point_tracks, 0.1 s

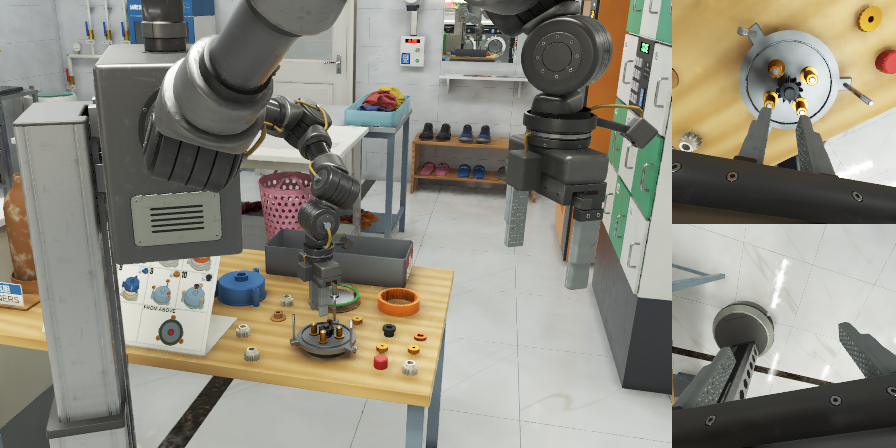R 222 33 699, -1 94 33, 26 32 -91, 110. L -38 187 1469, 0 95 33, 51 28 -81, 28. Base. Camera 765, 1 -94 -33
0: (555.6, 143.1, 0.659)
1: (511.3, 233.4, 0.758)
2: (578.9, 277.7, 0.640)
10: (317.8, 256.8, 1.429)
11: (323.4, 310.6, 1.449)
12: (313.1, 302.4, 1.488)
base: (0.000, 0.000, 0.000)

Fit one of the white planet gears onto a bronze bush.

0: (555.2, 143.0, 0.659)
1: (511.0, 233.3, 0.758)
2: (578.6, 277.7, 0.640)
10: (296.5, 252.1, 1.410)
11: (302.0, 306.6, 1.430)
12: (291.9, 298.3, 1.468)
